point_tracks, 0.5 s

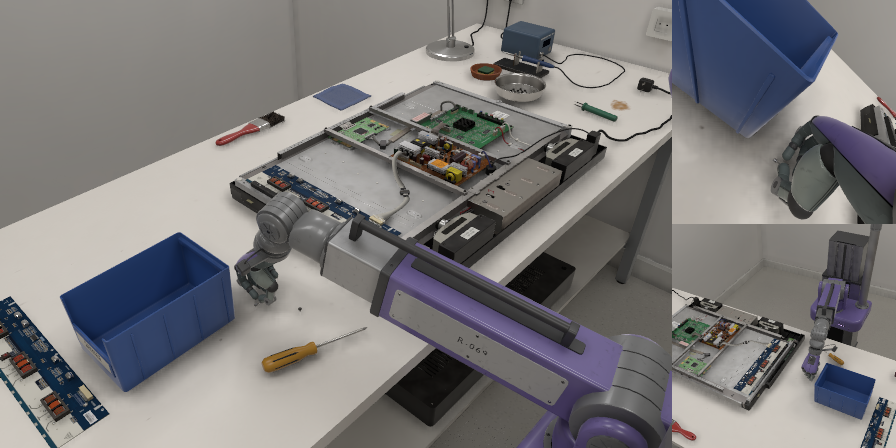R -140 146 1142, 17 87 46, -70 -23 68, 0, tips 17 38 104, 19 58 104, 7 37 87, -9 31 78, -18 32 70. Camera 1596, -2 -80 -59
0: (245.4, 246.1, 1.087)
1: (263.9, 302.2, 1.136)
2: (257.4, 298.9, 1.149)
3: (0.017, 0.038, 0.104)
4: (0.019, 0.058, 0.104)
5: (0.007, 0.037, 0.087)
6: (-0.009, 0.031, 0.078)
7: (-0.018, 0.032, 0.070)

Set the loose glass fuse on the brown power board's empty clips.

0: (246.0, 248.6, 1.089)
1: (264.1, 304.5, 1.138)
2: (257.6, 301.1, 1.152)
4: (0.019, 0.059, 0.103)
7: (-0.018, 0.033, 0.070)
